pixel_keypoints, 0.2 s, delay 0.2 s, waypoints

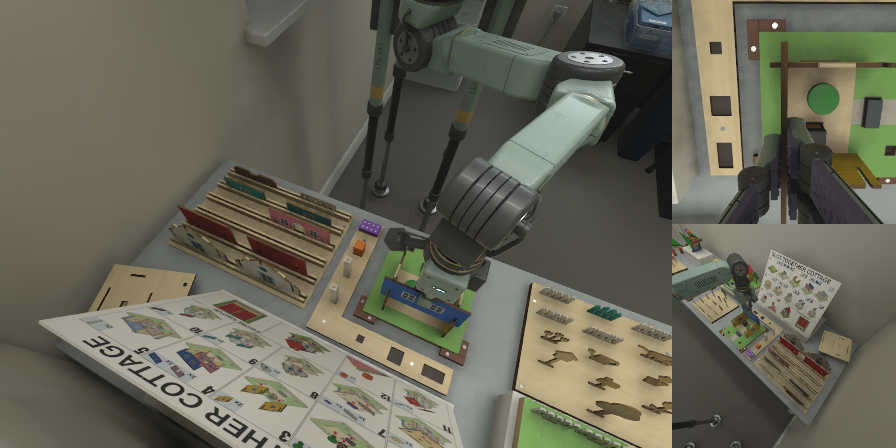R 144 114 527, 0 55 84, 43 -75 49, 3. Base. Camera 621, -1 -55 -83

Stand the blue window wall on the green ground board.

R606562538585619531588604526 B500500500
